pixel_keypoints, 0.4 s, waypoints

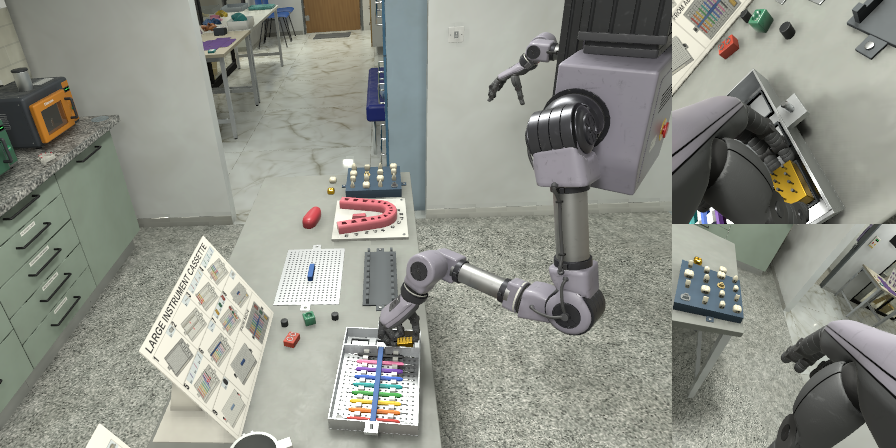R 617 -450 1911, 8 86 50, -78 -26 57, 96, tips 15 -12 123, 26 105 124, 5 106 125, -16 106 122, -40 102 103. L 169 287 1317, 30 88 37, 94 -21 -27, 37, tips 15 -19 124, 23 -72 125, 5 -71 125, -12 -42 56, -28 -39 52. Base. Camera 946, -8 -86 -50

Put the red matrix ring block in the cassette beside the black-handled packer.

R671264500t500500500 L554594486579651486553657487t500502500i500496500m500495500r500501505l500501504 B500499500
